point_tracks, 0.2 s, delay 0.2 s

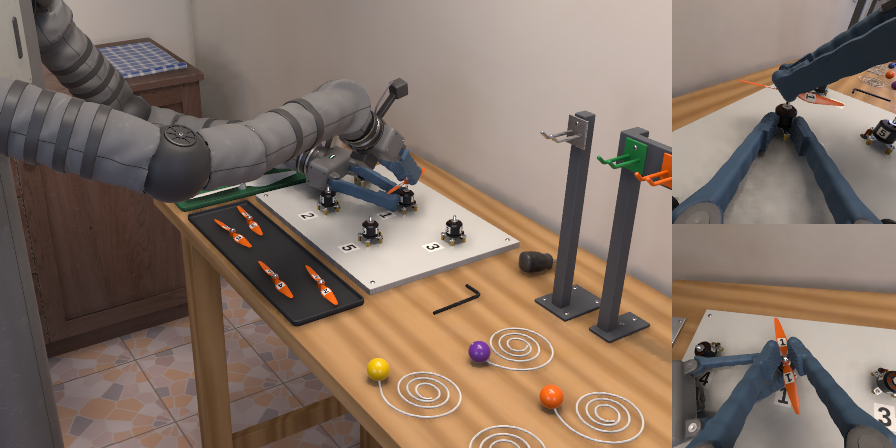R 127 -91 1536, 49 36 79, 75 29 -60, 10. L 107 -47 1570, 85 41 -33, -49 40 -77, 17. Camera 1520, -1 -89 -45
0: (376.0, 142.4, 1.441)
1: (400.3, 169.5, 1.545)
2: (413.7, 173.9, 1.527)
10: (337.7, 171.0, 1.609)
11: (389.5, 200.9, 1.555)
12: (398.6, 193.2, 1.584)

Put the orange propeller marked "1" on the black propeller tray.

0: (369.8, 134.3, 1.417)
1: (392.8, 162.0, 1.523)
2: (405.6, 165.6, 1.508)
10: (336.0, 170.5, 1.611)
11: (385.5, 202.3, 1.550)
12: (399.0, 190.9, 1.593)
